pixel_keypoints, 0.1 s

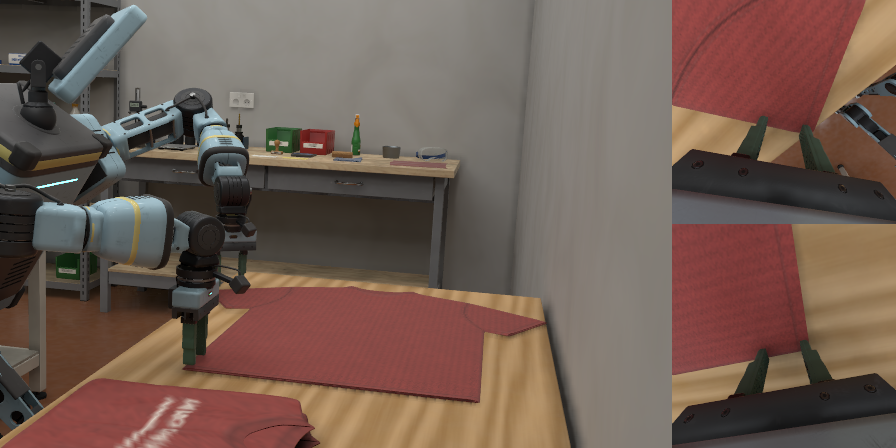R -243 221 1484, -6 98 17, -17 16 -97, 45. L -247 130 2000, -5 99 16, -92 2 -38, 45. Base. Camera 492, 5 -99 -16

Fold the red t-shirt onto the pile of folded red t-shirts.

R361592500365684500353701500 L395508501380585501407583501 B500500500
